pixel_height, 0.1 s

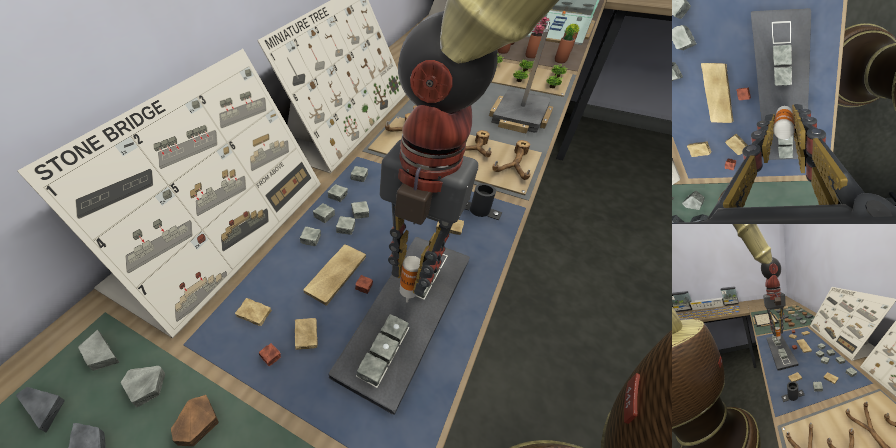R 87 426 348, -1 100 0, 86 1 -51, 24. Base. Camera 545, -3 70 72, 100 4 0

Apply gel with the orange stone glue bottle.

R423247115500500499497 B500500500
